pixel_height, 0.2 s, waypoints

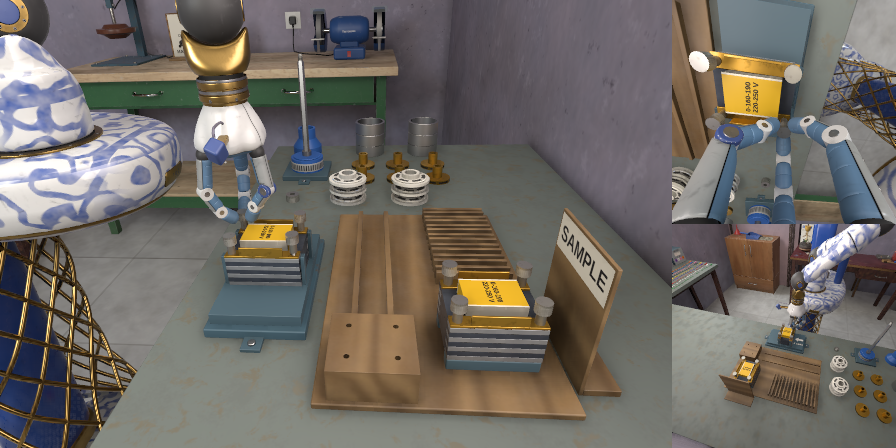R -138 261 541, 0 100 1, -89 0 45, 12, tips 0 -14 146, 12 7 146, -13 6 146. Base. Camera 355, -2 47 88, 100 3 0

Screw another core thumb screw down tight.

R241209095501544500504t500498500i502501500m499500500 B500500500
